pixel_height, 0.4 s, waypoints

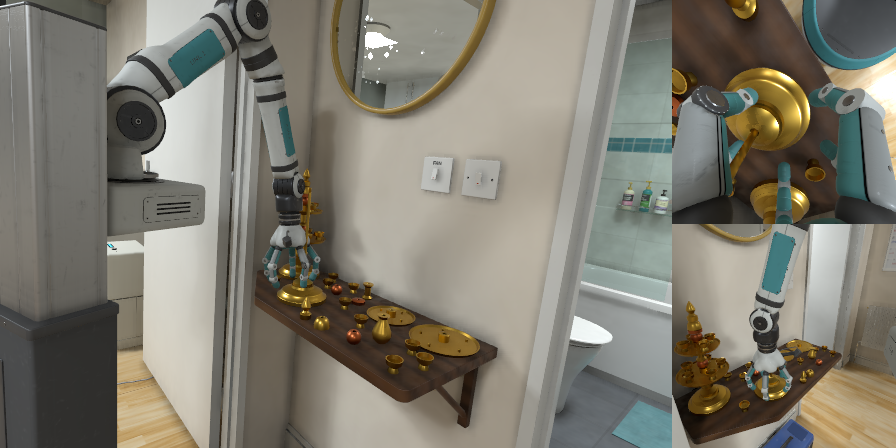R -94 331 1049, 10 99 -4, -61 10 78, 101, tips 0 -60 146, 55 -18 146, 34 46 146, -34 47 147, -56 -18 146. Base. Camera 384, 1 16 99, 100 -9 0

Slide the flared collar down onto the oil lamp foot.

R290277054500500500499t500501500i501500500m500500500r500500500
